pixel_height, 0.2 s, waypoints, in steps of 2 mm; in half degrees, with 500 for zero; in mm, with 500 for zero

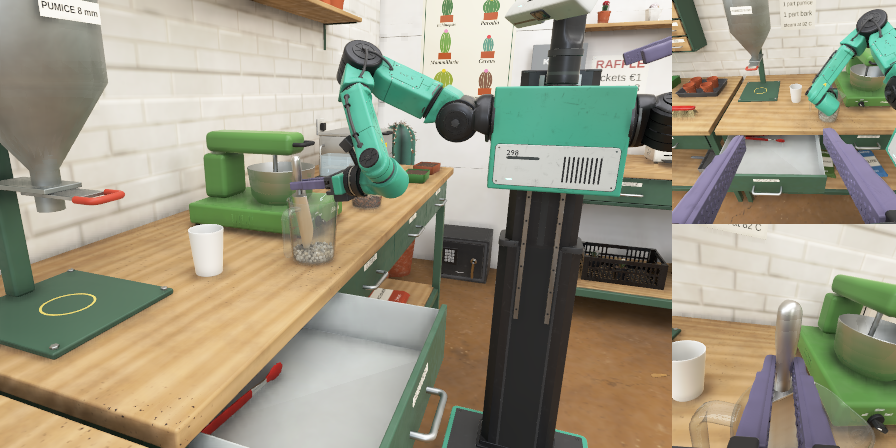R -85 206 1047, -84 15 52, 52 -7 85, 16. L 412 -44 665, -89 35 29, 30 -3 95, 80. Camera 1246, 0 28 96, 100 0 0

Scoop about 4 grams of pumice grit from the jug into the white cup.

R301188514500500502484 L642054645500500500500
